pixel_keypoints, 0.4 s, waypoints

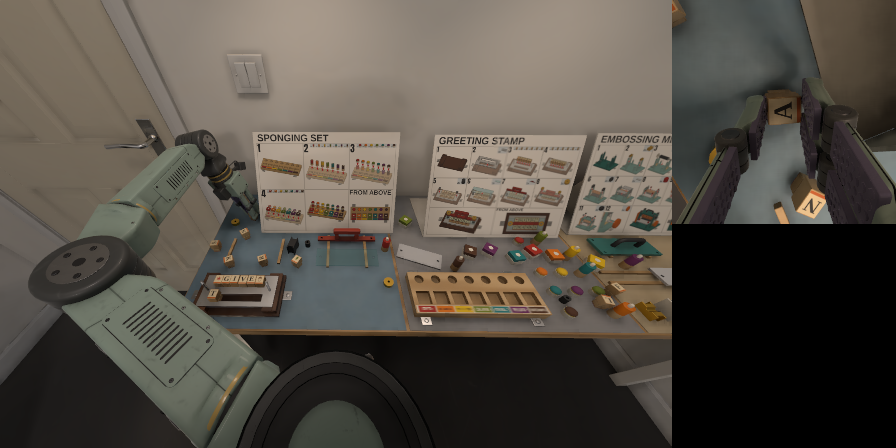R -282 -45 739, 23 59 77, 93 10 -36, 24. Base. Head 0 46. Camera 539, 0 -70 -72

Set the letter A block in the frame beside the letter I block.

R375411397397457409406458412 B500500500
